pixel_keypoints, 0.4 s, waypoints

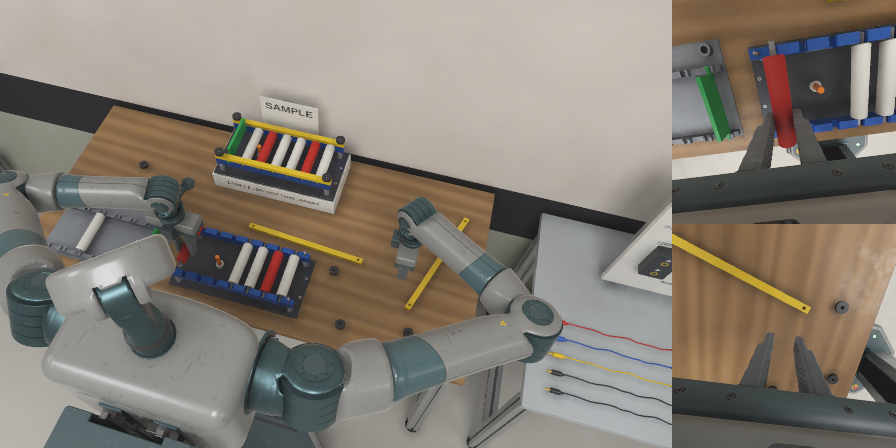R 177 117 1450, -1 52 85, -28 82 -50, 30. L -402 65 1492, -2 52 86, 96 24 -13, 27. Base. Camera 2235, 1 -52 -86

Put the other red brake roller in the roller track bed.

R572532500 L375514497386549498379546496 B500500500
